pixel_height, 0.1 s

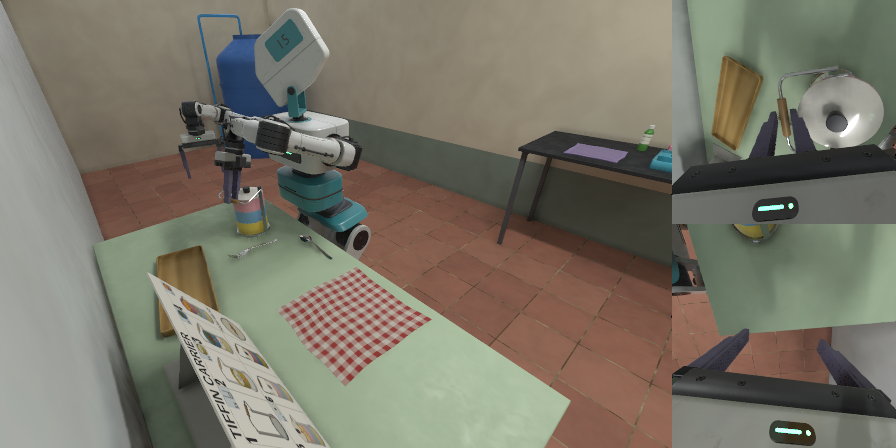R -569 487 1293, 0 100 0, -90 0 -44, 128. L -390 497 1034, -15 94 -30, 44 34 83, 24. Base. Camera 666, -1 51 86, 100 2 0

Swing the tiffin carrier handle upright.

R205171179 L230202159500500500488 B500500500
